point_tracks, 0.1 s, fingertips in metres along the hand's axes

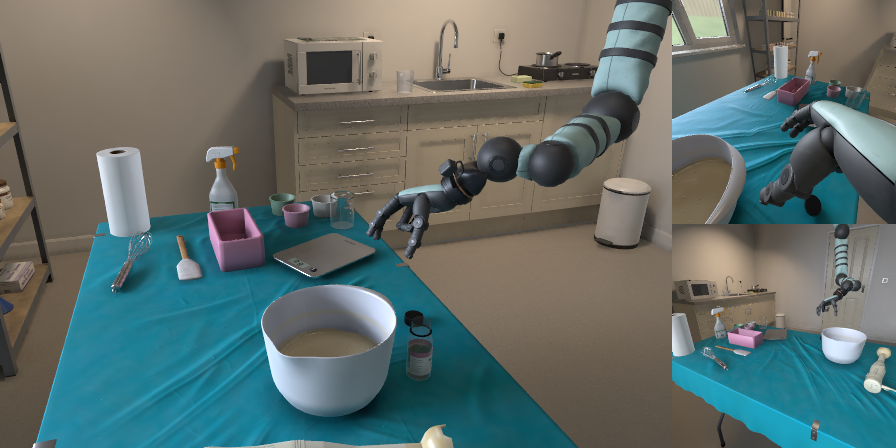R 102 31 995, -48 88 3, -55 -33 77, 85, tips 15 -3 124, 25 97 126, 5 97 125, -11 40 66, -27 38 60. Base. Camera 606, -1 -93 -38
0: (423.1, 182.1, 0.991)
1: (410.0, 250.6, 0.955)
2: (373.7, 230.1, 1.036)
3 thumb: (0.015, -0.003, 0.124)
4 index: (0.025, 0.097, 0.126)
5 middle: (0.005, 0.097, 0.125)
6 ring: (-0.011, 0.040, 0.066)
7 little: (-0.027, 0.038, 0.060)
base: (0.000, 0.000, 0.000)

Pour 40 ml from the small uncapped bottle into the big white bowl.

0: (441.2, 185.0, 0.977)
1: (431.2, 254.2, 0.934)
2: (388.9, 234.4, 1.010)
6 ring: (-0.011, 0.041, 0.066)
7 little: (-0.027, 0.038, 0.059)
